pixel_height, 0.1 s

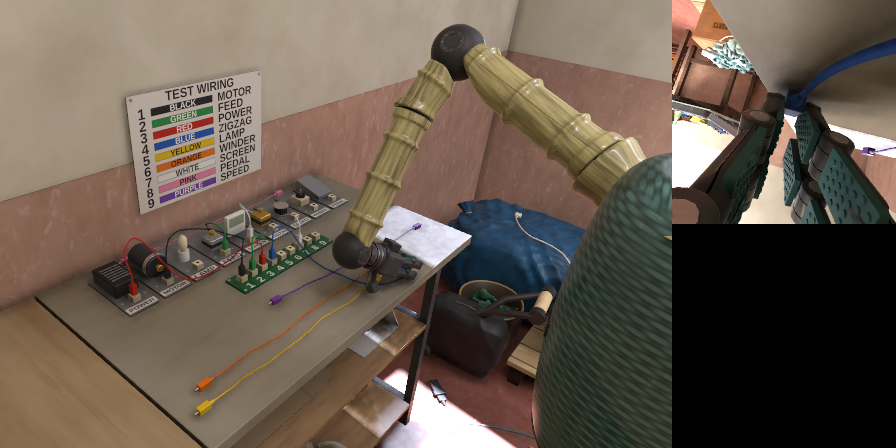R 243 740 1102, 70 50 51, -58 0 81, 12. Base. Camera 773, 4 50 87, 100 -7 0

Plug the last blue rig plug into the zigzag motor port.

R410262044500501501488 B500500500
